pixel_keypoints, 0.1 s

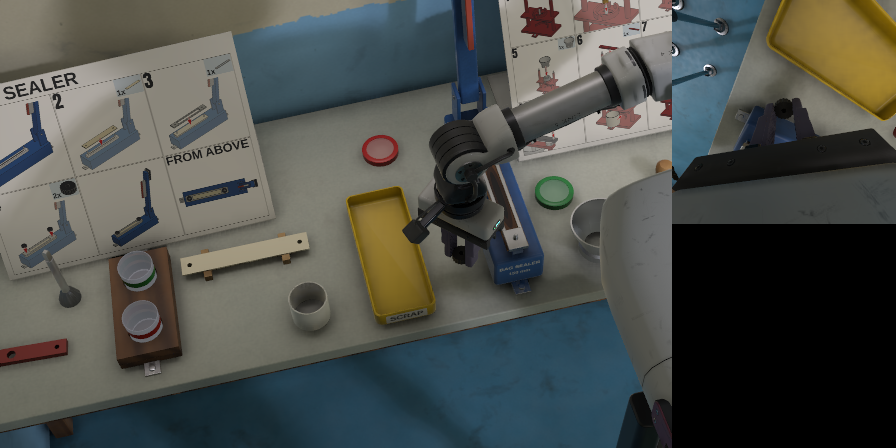R 180 40 1606, 10 59 80, -81 -42 41, 24. Camera 1384, -10 -59 -80

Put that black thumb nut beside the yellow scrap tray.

R620480512626559514615549508
